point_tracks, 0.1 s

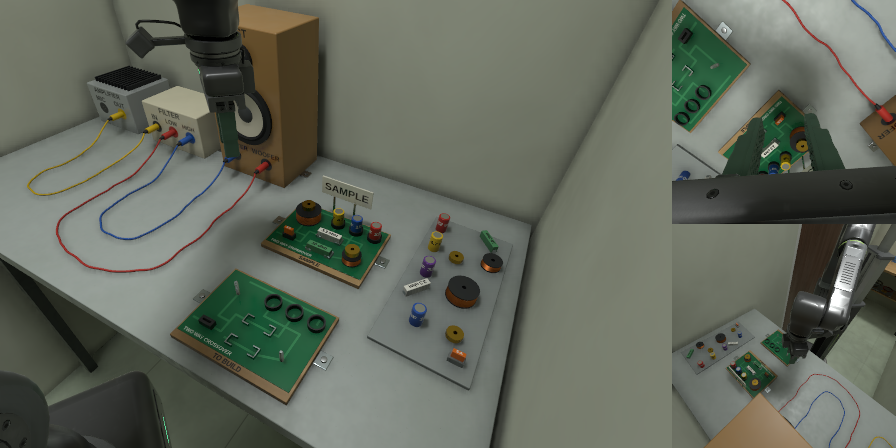R -164 -126 567, -5 75 66, -36 -63 69, 36. Base. Camera 1310, 5 -75 -66
0: (215.7, 58.8, 0.489)
1: (231.2, 149.6, 0.548)
2: (225.3, 132.2, 0.587)
base: (0.000, 0.000, 0.000)

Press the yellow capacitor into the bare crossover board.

0: (260.9, 75.9, 0.504)
1: (270.8, 162.3, 0.564)
2: (264.3, 144.1, 0.603)
